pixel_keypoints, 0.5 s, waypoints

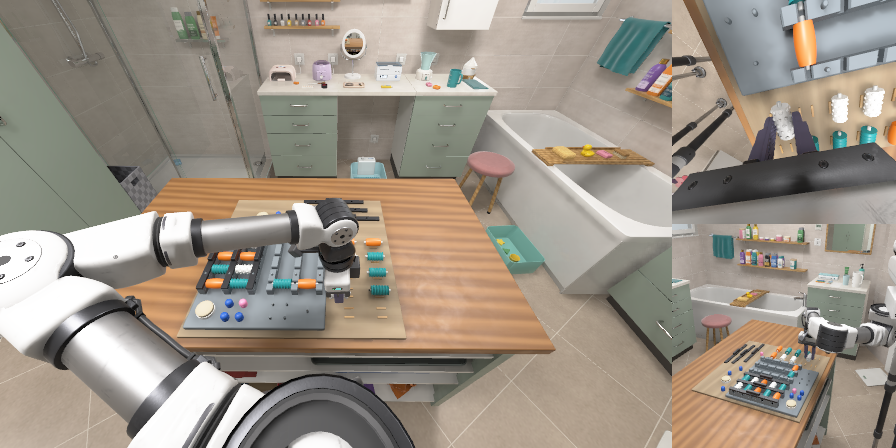R 7 157 570, 4 72 70, 0 -70 72, 24. Base. Camera 589, 0 -71 -70

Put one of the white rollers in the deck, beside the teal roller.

R441499569455556574456546542 B500500500
